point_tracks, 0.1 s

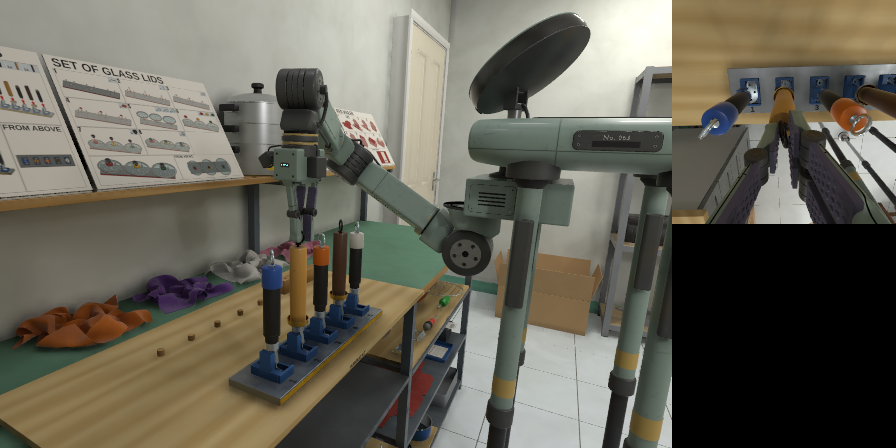R -67 14 734, -3 98 19, 51 -15 85, 9. Base. Camera 427, 3 -98 -19
0: (298.7, 163.5, 0.711)
1: (293.3, 231.9, 0.722)
2: (302.6, 229.2, 0.746)
base: (0.000, 0.000, 0.000)

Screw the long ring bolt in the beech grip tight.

0: (298.9, 163.4, 0.711)
1: (290.9, 231.3, 0.726)
2: (305.1, 229.7, 0.742)
